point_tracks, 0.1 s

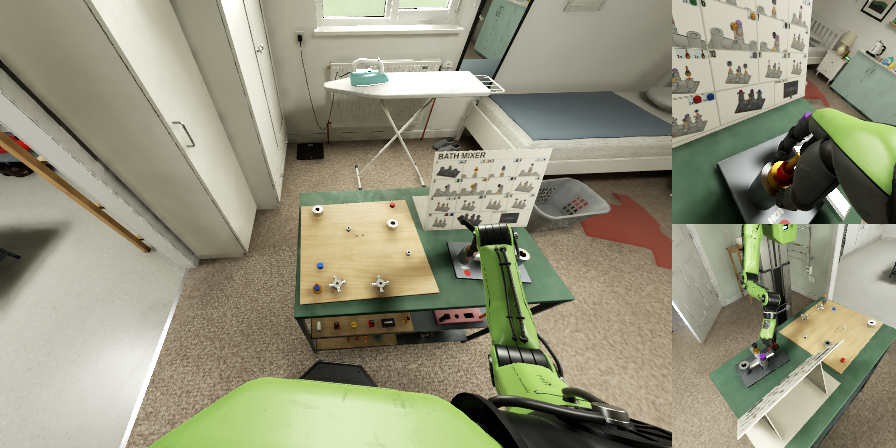R 459 83 752, -6 52 85, 88 -37 28, 16, tips 5 25 124, 25 69 126, 7 44 70, -10 42 62. Base. Camera 734, 0 -60 -80
0: (495.7, 230.2, 0.650)
1: (467.8, 249.9, 0.747)
2: (475.5, 245.5, 0.757)
3: (0.005, 0.025, 0.124)
4: (0.025, 0.069, 0.126)
5: (0.007, 0.044, 0.070)
6: (-0.010, 0.042, 0.062)
base: (0.000, 0.000, 0.000)

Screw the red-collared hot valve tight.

0: (495.6, 230.1, 0.650)
1: (469.1, 249.1, 0.749)
2: (474.3, 246.1, 0.756)
3: (-0.002, 0.035, 0.124)
4: (0.031, 0.060, 0.125)
5: (0.007, 0.044, 0.069)
